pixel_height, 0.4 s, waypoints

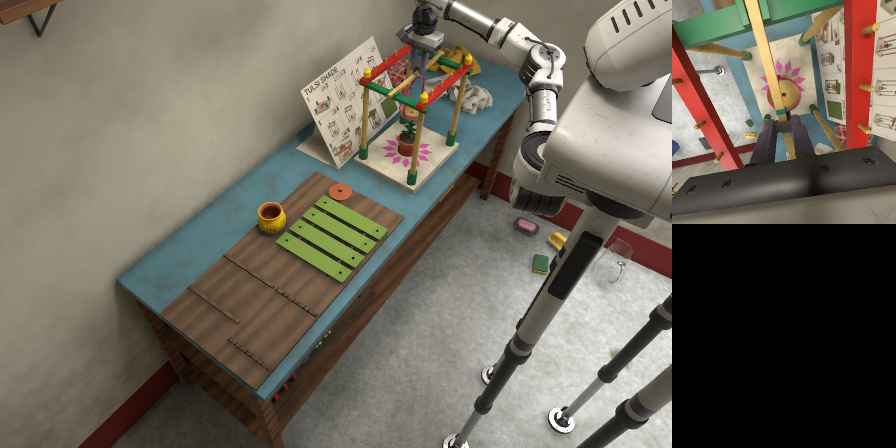R 243 832 1326, -1 100 0, -77 -1 63, 21. Base. Camera 1189, -1 76 65, 100 1 0

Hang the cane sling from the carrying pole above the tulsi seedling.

R417069348500500500479 B500500500
